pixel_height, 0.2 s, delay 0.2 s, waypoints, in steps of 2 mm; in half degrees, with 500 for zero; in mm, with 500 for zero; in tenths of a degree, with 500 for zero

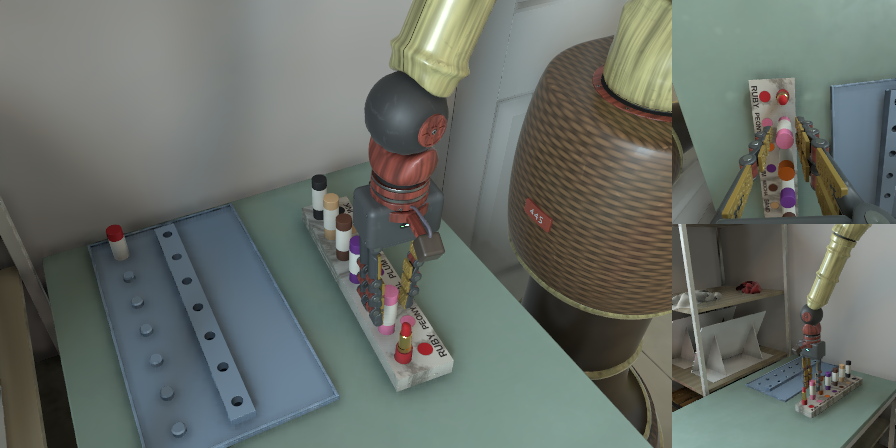R 67 610 537, 0 100 1, -93 0 -37, 35. Base. Camera 1480, 0 67 74, 100 0 0

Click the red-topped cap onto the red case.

R391270460500499500500 B500500500
